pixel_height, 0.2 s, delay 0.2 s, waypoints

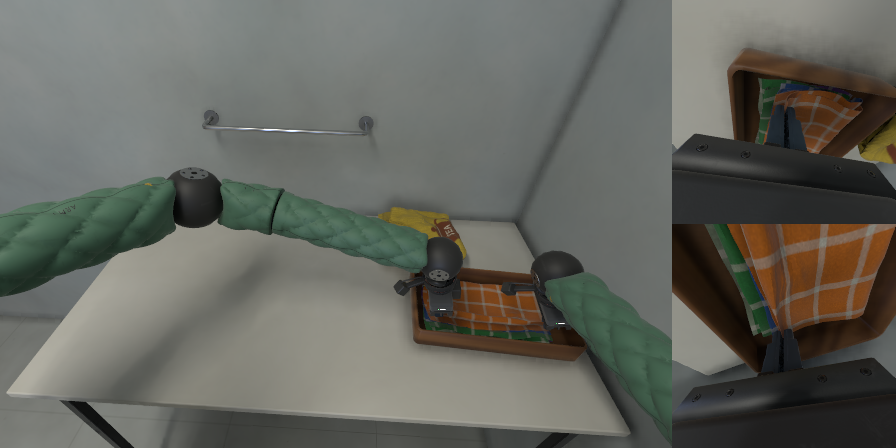R 519 686 470, 35 93 9, 11 -14 98, 3. L 264 685 500, 22 97 11, 11 -14 98, 3. Base. Camera 745, 1 64 77, 100 -2 0

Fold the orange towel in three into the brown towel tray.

R547323057496500500515 L438311058496500501515 B500500500
